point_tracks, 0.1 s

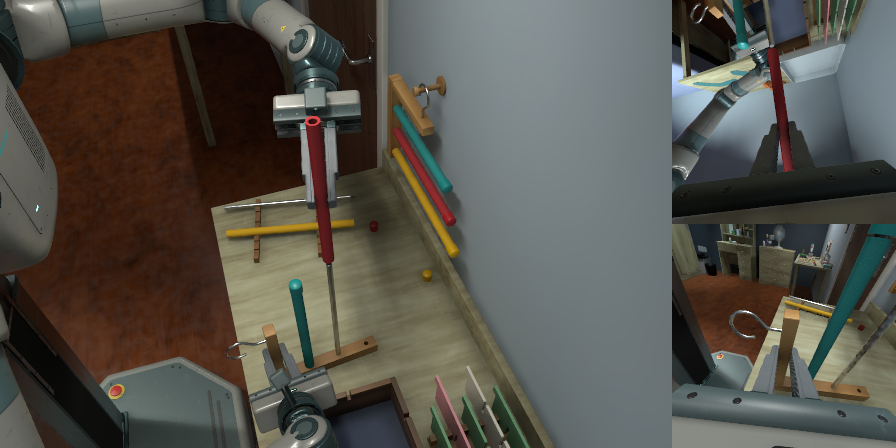R -110 237 1034, -30 -30 90, 93 -30 20, 19. L -20 -37 801, 5 91 -40, 100 -7 -2, 18. Base. Camera 1029, -6 -67 -74
0: (289.3, 391.1, 0.925)
1: (264.2, 357.2, 1.030)
2: (284.7, 349.7, 1.038)
10: (317.2, 125.1, 0.849)
11: (333.9, 196.0, 0.800)
12: (307.2, 197.8, 0.801)
base: (0.000, 0.000, 0.000)

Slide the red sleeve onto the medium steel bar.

0: (289.4, 391.1, 0.926)
1: (269.3, 355.5, 1.033)
2: (279.8, 351.7, 1.037)
10: (318.0, 131.1, 0.858)
11: (328.4, 201.9, 0.808)
12: (314.4, 202.8, 0.809)
